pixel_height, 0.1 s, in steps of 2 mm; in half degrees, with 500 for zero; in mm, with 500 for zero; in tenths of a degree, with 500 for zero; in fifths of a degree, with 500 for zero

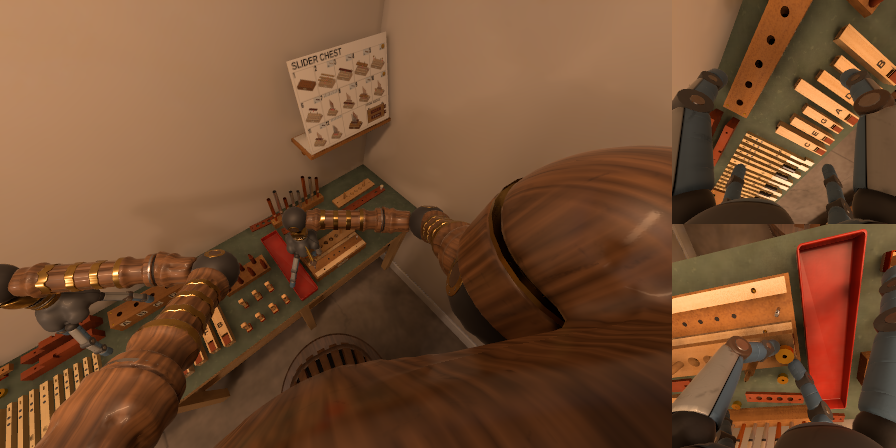R -126 872 429, 2 100 7, -96 0 30, 24, tips 0 -22 180, 146 0 157, 0 22 179, -146 0 157. L -702 736 152, 0 100 0, 91 0 42, 195, tips 0 110 179, 110 0 179, 0 -110 179, -110 0 179. Base. Head -25 56. Camera 1716, 0 83 55, 100 0 0

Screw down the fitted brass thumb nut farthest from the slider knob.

R305252422500500500483t500513492i497500503m500482489r503500503 L109313490 B500500500 E501500
